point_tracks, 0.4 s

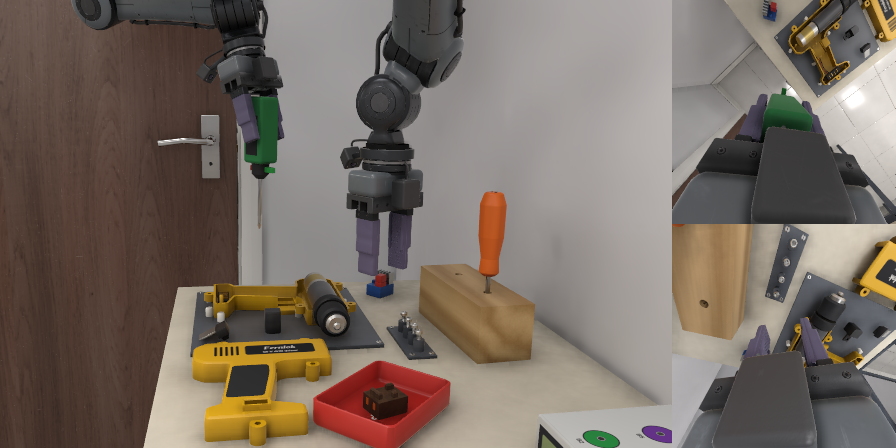R 63 50 844, -2 98 19, -75 11 -65, 46. L -119 -148 1037, 22 97 -3, -63 12 -76, 46. Base. Camera 297, 2 -98 -19
0: (385.5, 171.1, 0.821)
1: (399.1, 257.2, 0.865)
2: (364.4, 264.6, 0.822)
10: (246.3, 61.8, 1.040)
11: (247.5, 133.0, 1.012)
12: (276.7, 132.3, 1.062)
base: (0.000, 0.000, 0.000)

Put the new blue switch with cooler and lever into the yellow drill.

0: (384.3, 164.4, 0.913)
1: (395.2, 242.2, 0.959)
2: (366.7, 248.8, 0.913)
10: (246.1, 61.4, 1.041)
11: (249.5, 132.4, 1.016)
12: (274.6, 131.9, 1.059)
